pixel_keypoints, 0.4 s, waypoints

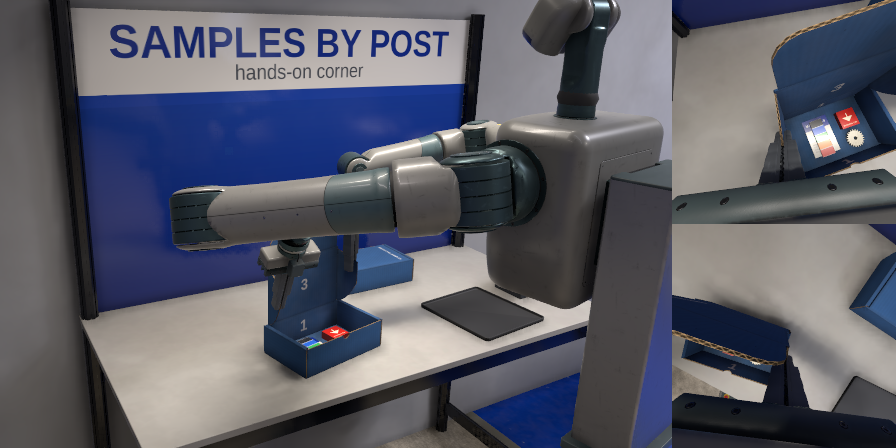R 36 108 1666, -3 95 31, 59 -23 77, 2. L -134 184 1504, -22 78 59, 86 -13 49, 2. Base. Camera 1589, 3 -95 -30

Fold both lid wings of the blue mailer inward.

R516500490507566493516563494 L464562507453614508444619501 B500500500
